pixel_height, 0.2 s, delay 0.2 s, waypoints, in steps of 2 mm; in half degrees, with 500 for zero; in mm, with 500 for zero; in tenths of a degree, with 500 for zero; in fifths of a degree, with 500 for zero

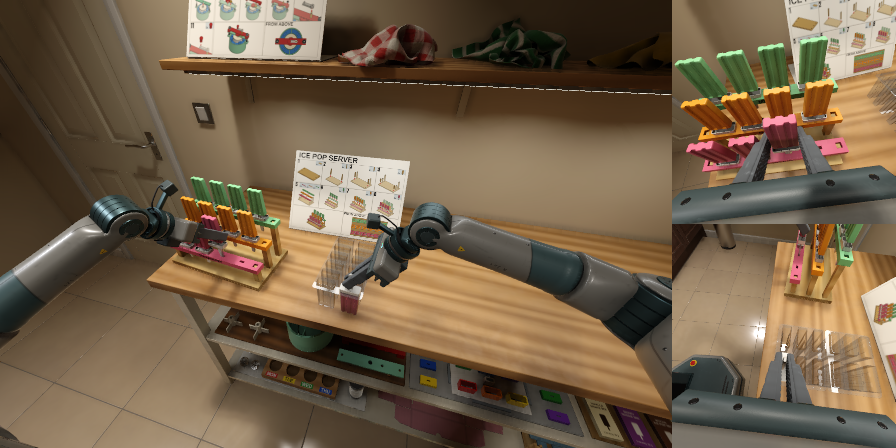R 34 503 426, -55 82 18, 32 1 95, 8. L -347 469 570, 24 70 67, 94 1 -35, 46. Base. Head 14 37. Camera 1490, 0 60 80, 100 0 0

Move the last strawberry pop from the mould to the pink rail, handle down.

R349280494500501499492 L218244491499500499497 B500500500 E500501
